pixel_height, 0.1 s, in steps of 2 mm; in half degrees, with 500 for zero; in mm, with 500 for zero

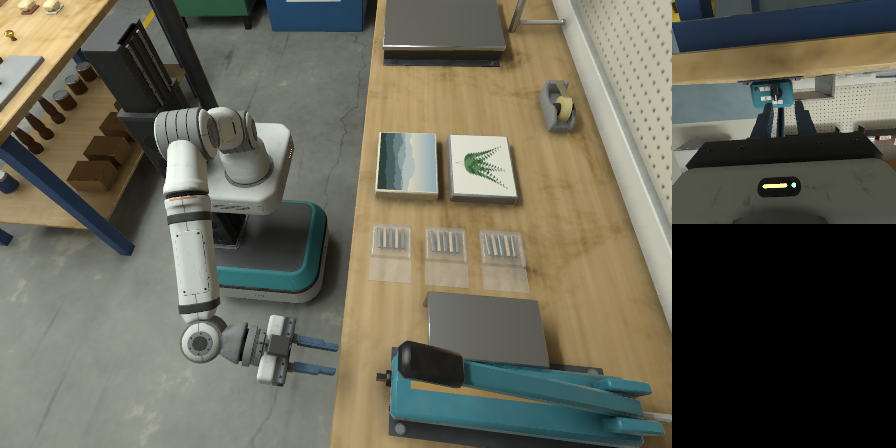R -57 687 141, 96 26 -12, 12 0 99, 30. Camera 1616, -6 85 53, 100 7 0

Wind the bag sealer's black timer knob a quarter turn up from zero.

R340369460498500486500
